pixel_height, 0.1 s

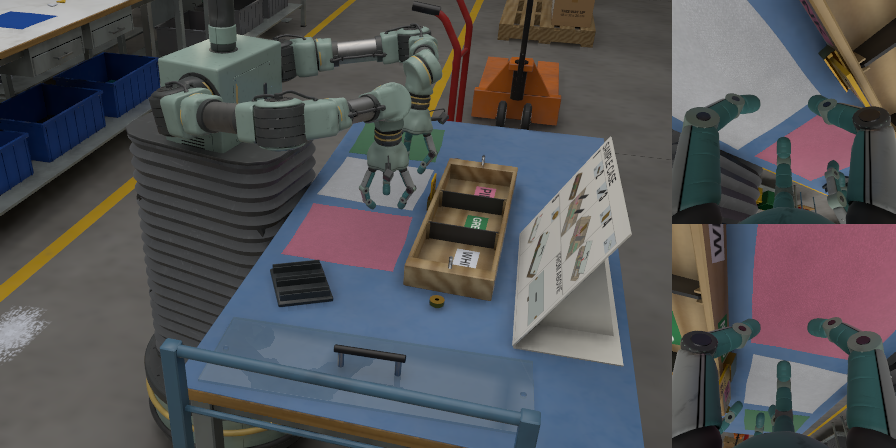R 126 746 1440, 3 100 9, -84 -2 54, 58, tips 0 -37 147, 32 18 147, -32 18 147. L 186 739 1611, -10 99 -7, 86 5 -51, 58, tips 0 37 146, 32 -18 146, -32 -19 146. Base. Camera 831, 1 49 87, 100 -1 0

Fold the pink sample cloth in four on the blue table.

R362216067506513501499t500500500i500500500m500500500 L383180071497455503499t500500500i500500500m500500500 B500500500
